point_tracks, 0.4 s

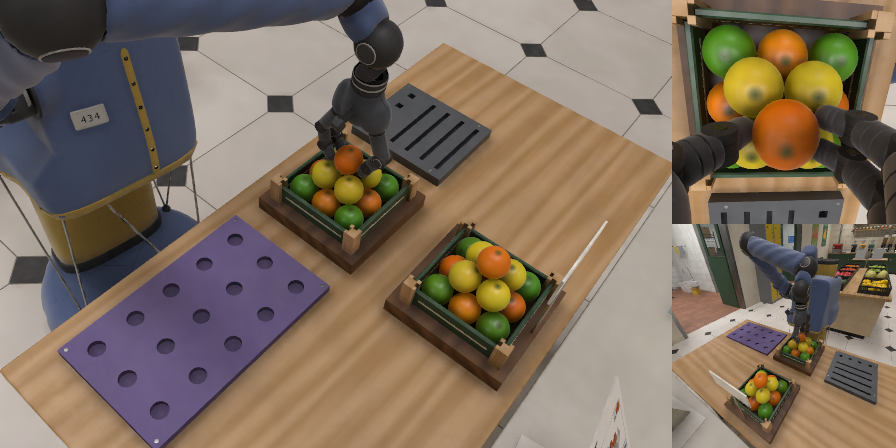R 26 -124 1161, -15 58 80, -75 -59 29, 46, tips 0 -35 176, 15 34 178, -15 33 178. Base. Camera 945, 8 -63 -77
0: (360.6, 110.4, 1.065)
1: (362.5, 166.9, 1.151)
2: (335.9, 147.1, 1.171)
3: (0.000, -0.035, 0.176)
4: (0.015, 0.034, 0.178)
5: (-0.015, 0.033, 0.178)
base: (0.000, 0.000, 0.000)

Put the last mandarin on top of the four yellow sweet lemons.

0: (361.8, 104.1, 1.054)
1: (365.5, 163.0, 1.139)
2: (335.0, 140.4, 1.161)
3: (0.000, -0.040, 0.177)
4: (0.015, 0.039, 0.178)
5: (-0.015, 0.039, 0.178)
